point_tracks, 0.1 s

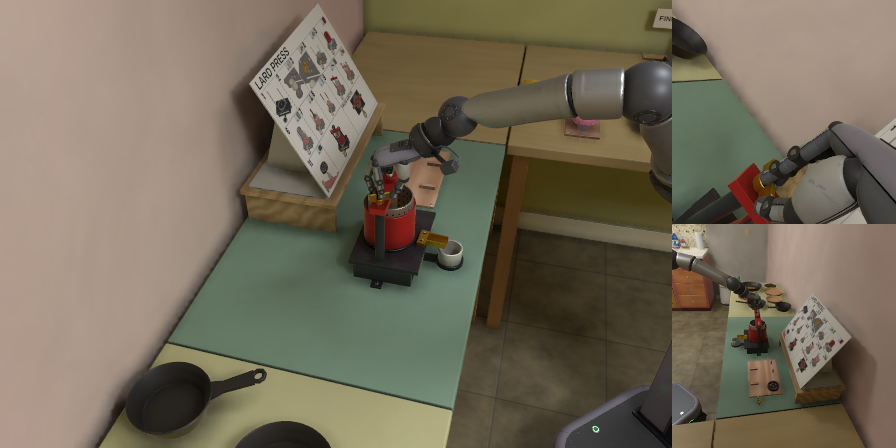R 86 -59 1185, -16 78 61, -98 -20 0, 12, tips 10 19 104, 20 38 104, 6 49 107, -8 36 47. Base. Camera 943, -5 -76 -65
0: (394.7, 136.2, 1.112)
1: (389.3, 193.1, 1.185)
2: (372.5, 189.7, 1.185)
3: (0.010, 0.019, 0.104)
4: (0.020, 0.038, 0.104)
5: (0.006, 0.049, 0.107)
6: (-0.008, 0.036, 0.047)
base: (0.000, 0.000, 0.000)

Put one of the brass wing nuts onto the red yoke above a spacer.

0: (393.9, 137.3, 1.112)
1: (389.5, 194.3, 1.186)
2: (371.3, 190.7, 1.186)
3: (0.010, 0.016, 0.104)
4: (0.020, 0.042, 0.105)
5: (0.006, 0.051, 0.107)
6: (-0.008, 0.036, 0.048)
